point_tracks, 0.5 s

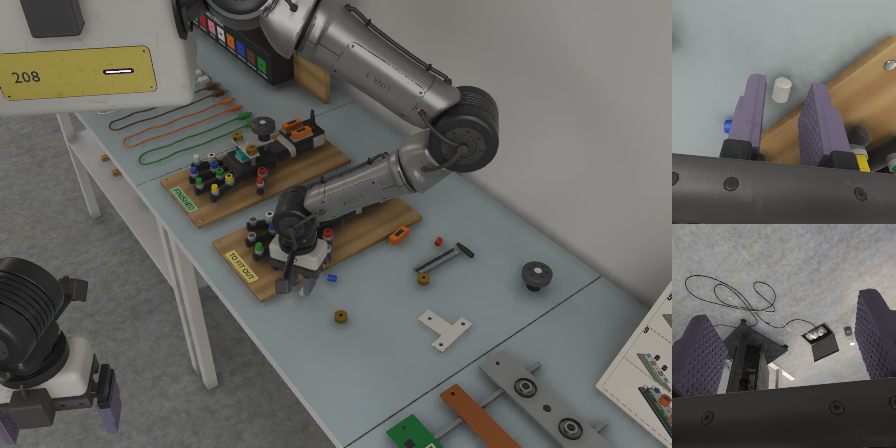R -292 207 704, 1 75 67, 99 -8 8, 94. L -67 110 1250, 1 75 67, -92 -25 30, 27. Base. Camera 958, -1 -74 -67
0: (25.7, 347.2, 0.624)
1: (6.1, 422.6, 0.699)
2: (115.9, 411.2, 0.709)
10: (296.7, 234.6, 1.170)
11: (288.6, 277.6, 1.257)
12: (311.0, 284.6, 1.243)
base: (0.000, 0.000, 0.000)

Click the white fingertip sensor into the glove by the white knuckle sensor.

0: (25.8, 347.1, 0.624)
1: (6.3, 422.5, 0.699)
2: (116.1, 411.1, 0.709)
10: (296.7, 239.6, 1.176)
11: (289.8, 282.5, 1.262)
12: (309.7, 288.7, 1.250)
